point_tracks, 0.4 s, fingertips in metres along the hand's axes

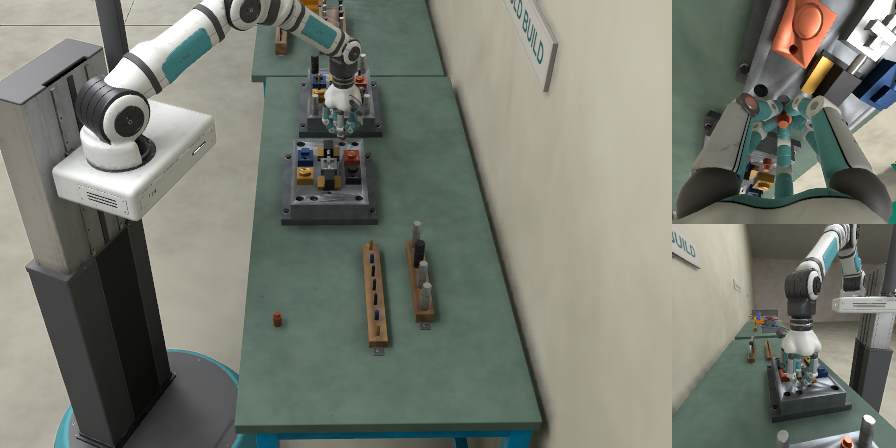R 17 -259 2185, -1 77 64, -90 -29 32, 13, tips 0 -16 145, 14 -4 145, 8 11 145, -8 11 145, -14 -4 146. Base. Camera 2164, 1 -77 -64
0: (342.0, 92.2, 2.108)
1: (346.5, 131.3, 2.180)
2: (335.9, 128.3, 2.190)
3 thumb: (0.000, -0.016, 0.145)
4 index: (0.014, -0.004, 0.145)
5 middle: (0.008, 0.011, 0.145)
6 ring: (-0.008, 0.011, 0.145)
7 little: (-0.014, -0.004, 0.146)
base: (0.000, 0.000, 0.000)

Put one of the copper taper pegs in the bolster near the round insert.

0: (341.6, 97.3, 2.115)
1: (348.1, 136.3, 2.187)
2: (333.7, 132.3, 2.201)
3 thumb: (0.000, 0.012, 0.125)
4 index: (-0.024, 0.007, 0.112)
5 middle: (-0.014, -0.020, 0.113)
6 ring: (0.014, -0.019, 0.113)
7 little: (0.023, 0.005, 0.113)
